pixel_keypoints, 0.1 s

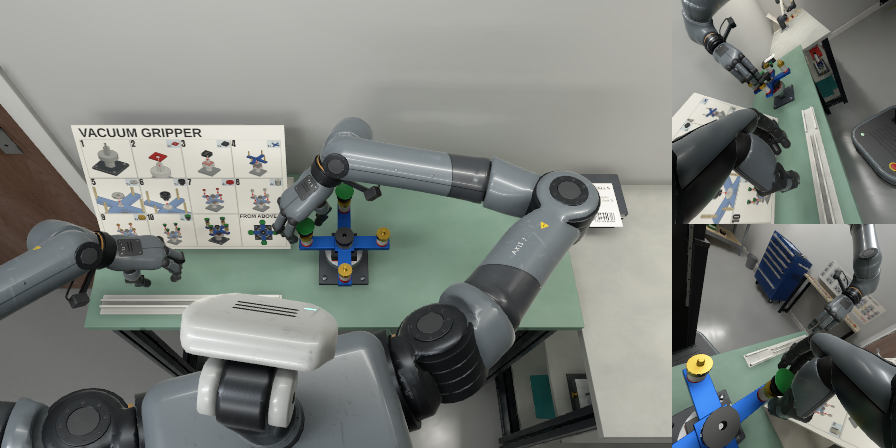R -60 7 1076, -1 46 89, -87 44 -24, 42, tips 16 17 124, 26 76 125, 6 76 124, -13 40 67. L -340 103 1054, 0 46 89, -94 31 -16, 36, tips 17 -20 124, 26 -72 124, 6 -73 124, -13 -41 67. Camera 1141, 0 -45 -89

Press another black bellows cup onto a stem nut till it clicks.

R466448479484484482453507480t500497500i500503500m500503500r500500500 L304539500311584500337572499t500500500i500500500m500499500r500500500
